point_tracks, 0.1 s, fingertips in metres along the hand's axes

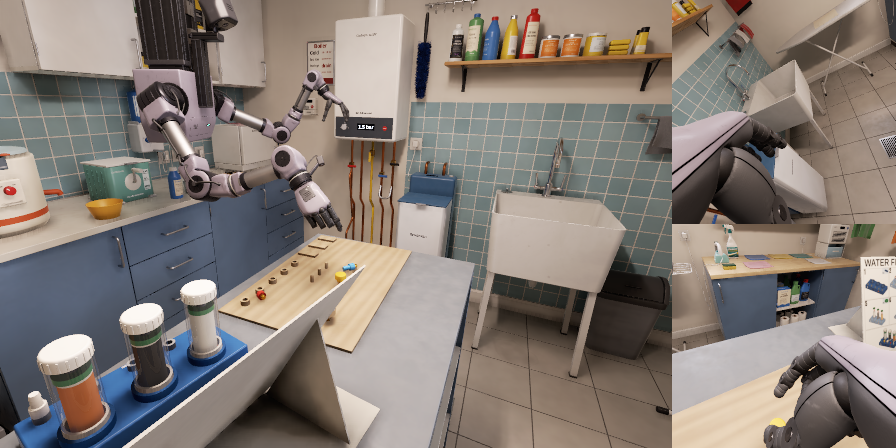R -5 4 955, 43 75 50, 31 40 -86, 16, tips 15 24 124, 22 68 125, 5 44 74, -11 40 66, -27 38 59. L -4 -535 1750, -1 94 33, -100 -3 5, 96, tips 15 12 123, 26 -105 124, 5 -106 125, -16 -106 122, -40 -102 103. Base. Camera 496, 1 -94 -33
0: (313.1, 190.1, 0.895)
1: (331.2, 221.9, 0.970)
2: (335.1, 227.2, 0.939)
3 thumb: (0.015, 0.024, 0.124)
4 index: (0.022, 0.068, 0.125)
5 middle: (0.005, 0.044, 0.074)
6 ring: (-0.011, 0.040, 0.066)
7 little: (-0.027, 0.038, 0.059)
10: (334.4, 93.3, 1.710)
11: (322.9, 118.2, 1.753)
12: (345.5, 118.6, 1.747)
13 thumb: (0.015, 0.012, 0.123)
14 index: (0.026, -0.105, 0.124)
15 middle: (0.005, -0.106, 0.125)
16 ring: (-0.016, -0.106, 0.122)
17 little: (-0.040, -0.102, 0.103)
base: (0.000, 0.000, 0.000)

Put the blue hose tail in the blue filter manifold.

0: (323.5, 200.6, 0.931)
1: (338.5, 230.5, 1.009)
2: (343.3, 235.6, 0.978)
3 thumb: (0.015, 0.025, 0.124)
4 index: (0.023, 0.067, 0.126)
7 little: (-0.027, 0.038, 0.060)
10: (334.5, 93.3, 1.710)
11: (322.9, 118.2, 1.753)
12: (345.5, 118.5, 1.747)
